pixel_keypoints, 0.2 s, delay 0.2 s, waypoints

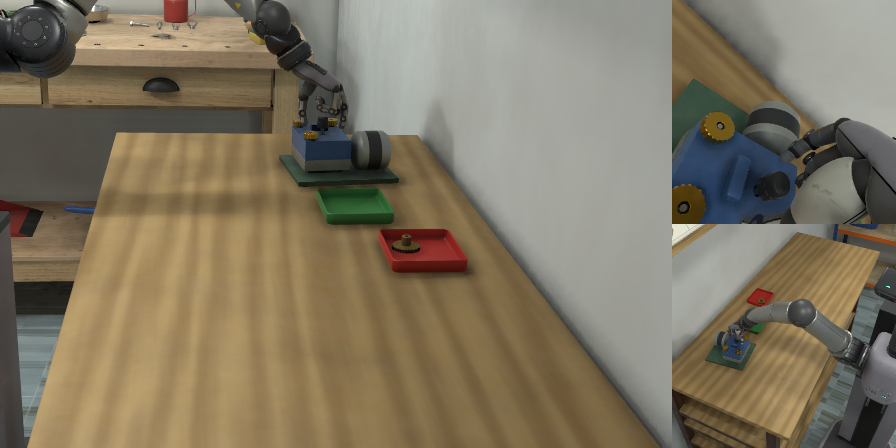R -24 -185 1828, -5 94 35, 99 8 -9, 36, tips 13 6 104, 13 73 105, 6 36 60, -8 34 54. Base. Camera 549, 4 -94 -34

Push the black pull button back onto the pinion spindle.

R489240498470338498503340498t500499500i500500500m500501502r500500502 B500500500
